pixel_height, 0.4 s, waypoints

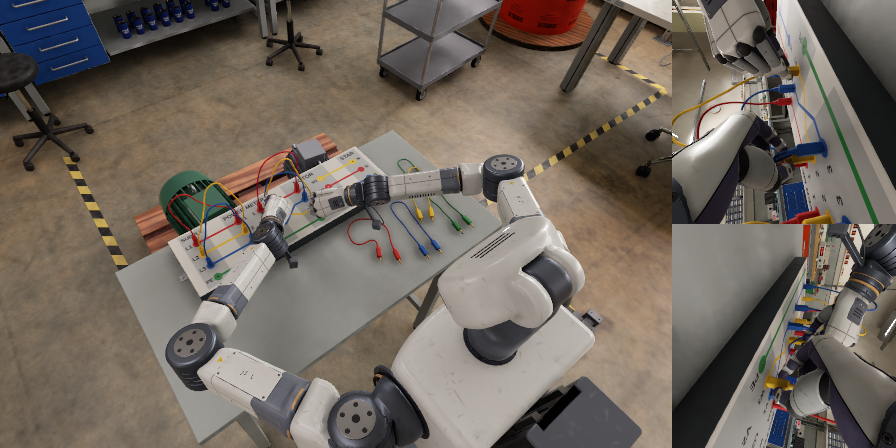R -42 976 781, -48 62 62, -80 -4 -59, 2, tips 14 36 123, 16 62 126, 7 45 63, -10 43 56, -22 42 51. L -179 959 736, -57 62 55, -62 12 -78, 0, tips 14 -37 124, 16 -59 125, 7 -44 67, -10 -42 60, -22 -41 55. Base. Camera 1043, 2 81 59, 100 -2 0

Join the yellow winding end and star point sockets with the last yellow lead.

R318207073500500500512t500491500i499504500m500500507r500497508l501498507 L269212098500500500514t501510501i499492501m500501507r500501505l500501504
